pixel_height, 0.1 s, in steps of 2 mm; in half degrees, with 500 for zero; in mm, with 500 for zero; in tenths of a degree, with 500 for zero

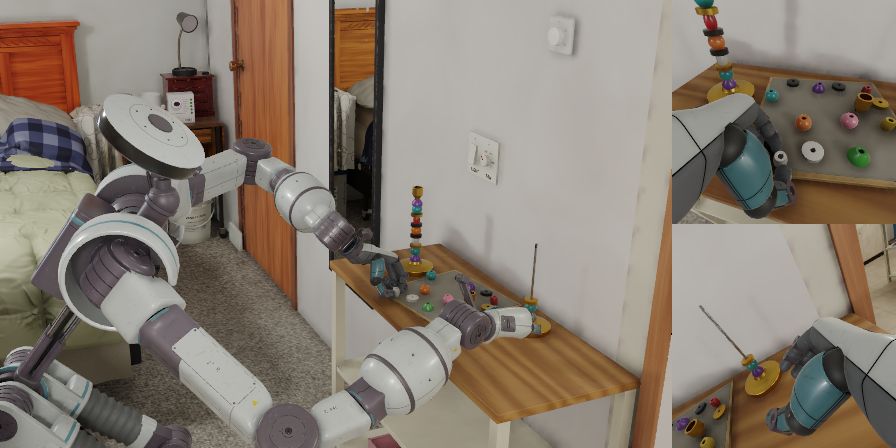R 392 887 1772, 5 50 86, 100 1 -6, 59, tips 22 19 153, 30 98 155, 6 98 154. L 165 958 2070, 37 86 -34, -60 -5 -79, 7, tips 24 -38 133, 27 -76 134, 8 -55 93. Base. Camera 1787, 0 34 94, 100 0 0

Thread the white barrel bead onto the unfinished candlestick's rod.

R503322450t500500500i500500500m500501500 L396296414500500501495t501498499i500502499m500501497 B500500500
